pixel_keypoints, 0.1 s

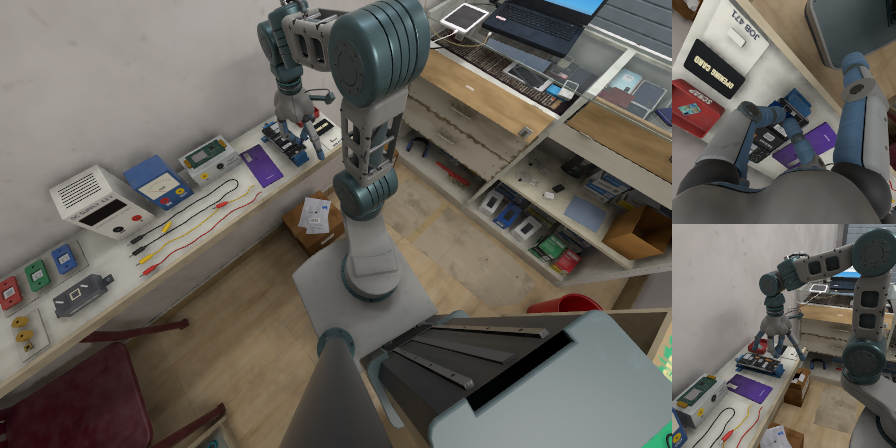R -111 -270 694, 1 40 92, -75 61 -26, 3, tips 0 -10 157, 100 0 155, 0 11 157, -98 0 155. Base. Camera 1452, 0 -40 -92

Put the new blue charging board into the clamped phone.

R449325499458374497455377500t500507496i498500501m500489494r500500500 B500500500
